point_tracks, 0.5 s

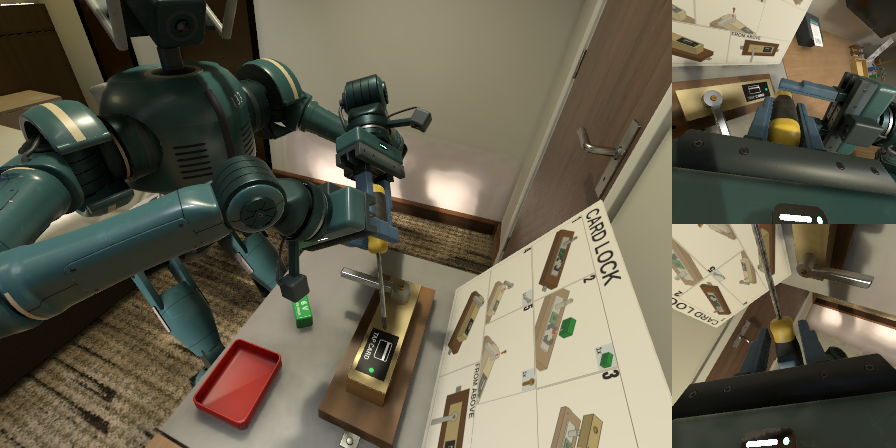R 58 20 474, 69 24 68, -72 24 65, 38. L 59 -8 483, 5 95 -31, -70 -19 -69, 29. Base. Camera 524, 1 -80 -59
0: (313.6, 215.9, 0.393)
1: (392.9, 232.9, 0.456)
2: (360.4, 241.6, 0.493)
10: (368.8, 144.2, 0.520)
11: (364.8, 213.5, 0.466)
12: (385.6, 220.4, 0.500)
base: (0.000, 0.000, 0.000)

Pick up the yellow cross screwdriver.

0: (306.6, 212.6, 0.386)
1: (392.7, 229.3, 0.444)
2: (351.7, 240.4, 0.491)
10: (368.8, 143.8, 0.520)
11: (371.3, 215.2, 0.475)
12: (379.9, 218.1, 0.489)
